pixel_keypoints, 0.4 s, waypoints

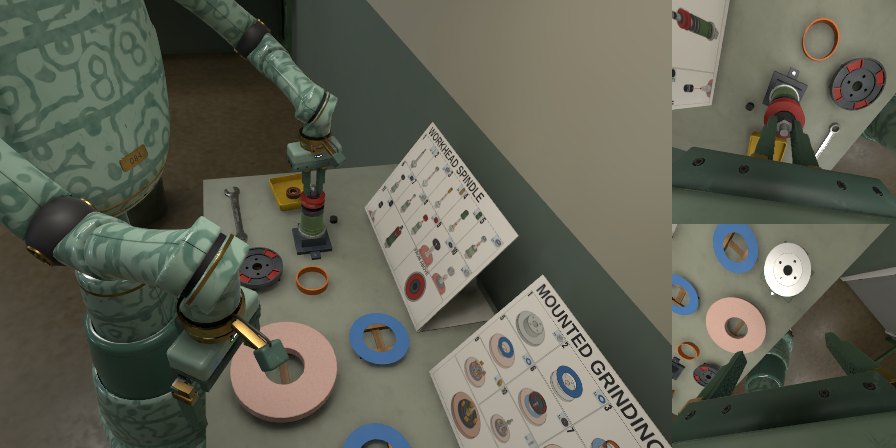R -139 194 571, -6 74 67, -39 60 -70, 110. L -53 -83 1051, -6 73 68, -92 22 -32, 20. Base. Camera 811, 6 -74 -67

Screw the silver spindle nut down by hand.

R379641500 L478382500465450498486443502
